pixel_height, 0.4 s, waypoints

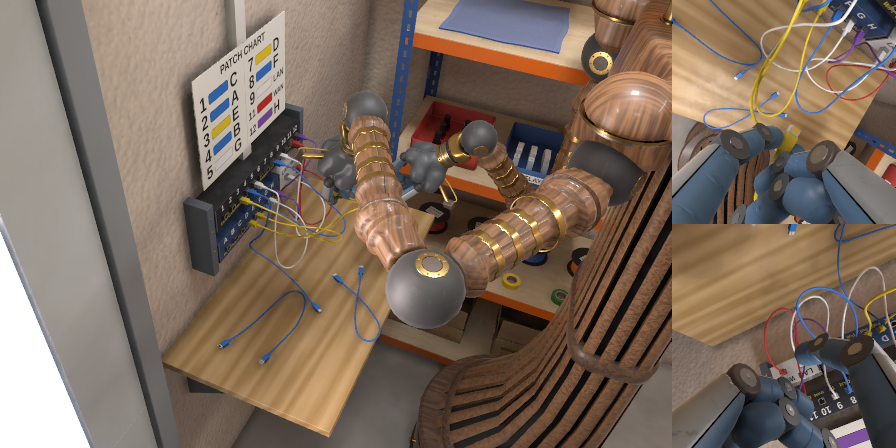R 180 970 1247, -67 71 22, -74 -68 -4, 0, tips 0 21 148, 27 0 179, 0 -24 104, -27 0 179. L 49 861 1076, -13 94 32, -77 -30 57, 0, tips 0 -21 147, 14 -1 182, 0 24 105, -14 1 182. Base. Camera 1254, 3 66 75, 100 -5 0

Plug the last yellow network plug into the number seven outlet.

R385186284t500505497i500500500m500499507r499500501 L326180381497502518500t500495494i484500491m500501506r515500492 B500500500
